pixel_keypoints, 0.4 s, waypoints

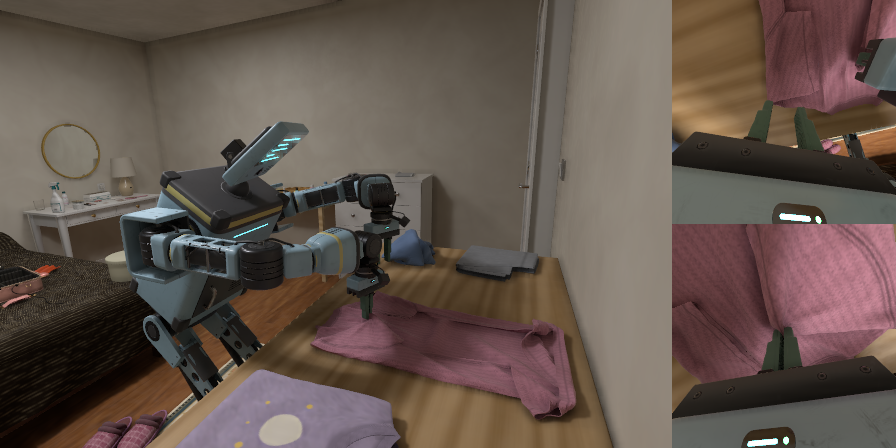R 89 258 1068, 4 97 23, -73 18 -66, 3. L 148 111 1189, 5 97 24, -82 17 -54, 32. Base. Camera 1333, -4 -97 -24

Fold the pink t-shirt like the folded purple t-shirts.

R529569497531627496528630501 L544496500
